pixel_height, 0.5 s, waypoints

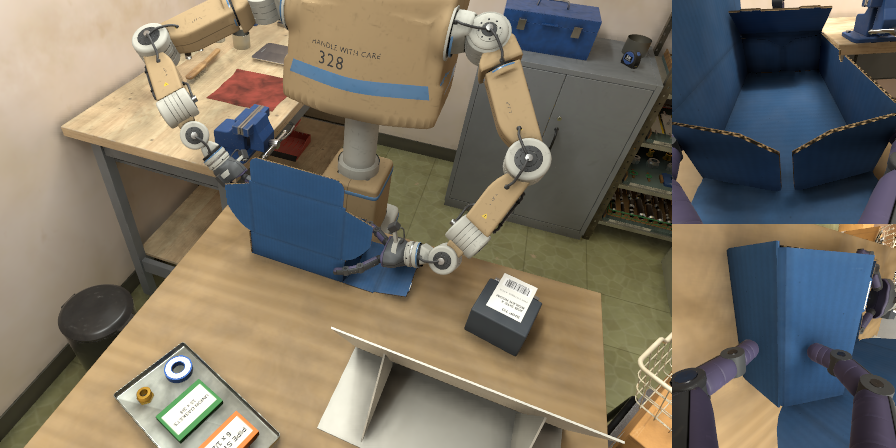R -151 800 915, 66 70 -27, 64 -71 -29, 42, tips 0 -31 146, 0 28 146. L 67 842 831, -90 25 37, 38 0 93, 126, tips 0 88 136, 0 -87 137. Base. Camera 887, 3 68 73, 100 -4 0

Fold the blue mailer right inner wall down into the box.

R267211079509495526504t500501500i500504501 L348245045500500500500t500497502i500503502
